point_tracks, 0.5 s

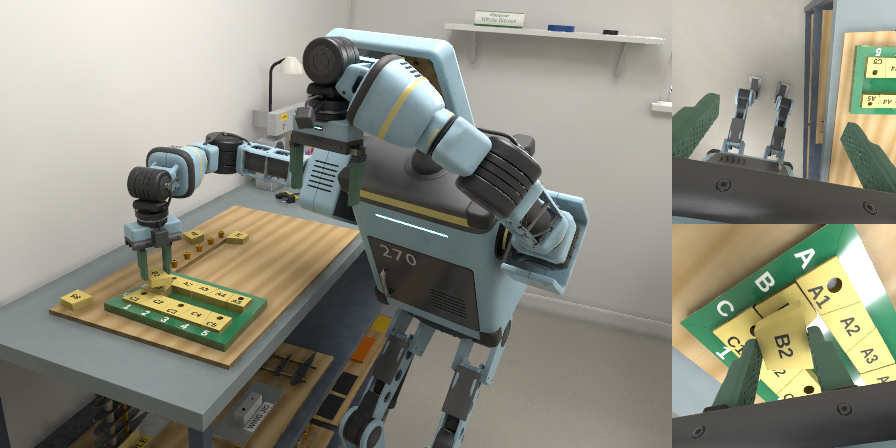R -409 107 1250, -6 93 37, 75 -20 63, 42. L -19 -58 921, -6 93 36, -80 -26 54, 110. Base. Camera 1513, 6 -93 -37
0: (151.5, 221.3, 1.206)
1: (141.5, 273.9, 1.231)
2: (167.6, 266.9, 1.270)
10: (327.3, 116.6, 0.878)
11: (293.8, 179.7, 0.957)
12: (355.2, 197.6, 0.886)
base: (0.000, 0.000, 0.000)

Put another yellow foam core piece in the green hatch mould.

0: (170.8, 229.3, 1.203)
1: (164.6, 283.7, 1.222)
2: (182.8, 272.7, 1.274)
10: (327.3, 116.6, 0.878)
11: (293.8, 179.8, 0.956)
12: (355.2, 197.7, 0.886)
